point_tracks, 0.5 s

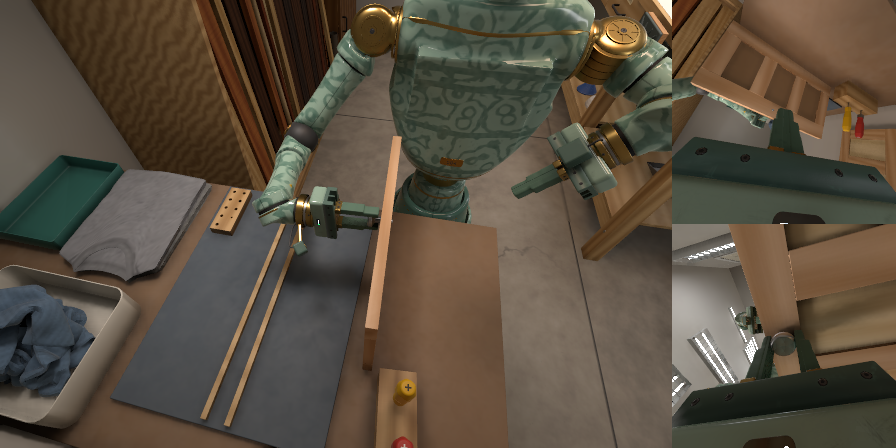R 74 -11 685, 98 11 -17, 7 61 79, 30. L 328 -60 607, -68 43 59, 13 87 -48, 0. Base. Camera 1569, -3 -60 -80
0: (313.8, 211.1, 0.706)
1: (372.0, 209.6, 0.666)
2: (371.6, 225.1, 0.705)
10: (596.5, 151.8, 0.536)
11: (522.1, 194.0, 0.603)
12: (517.7, 184.7, 0.612)
base: (0.000, 0.000, 0.000)

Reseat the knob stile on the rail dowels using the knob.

0: (314.6, 213.9, 0.713)
1: (372.2, 218.1, 0.686)
2: (371.8, 224.1, 0.702)
10: (634.5, 188.4, 0.528)
11: (587.8, 247.7, 0.597)
12: (576.2, 240.9, 0.606)
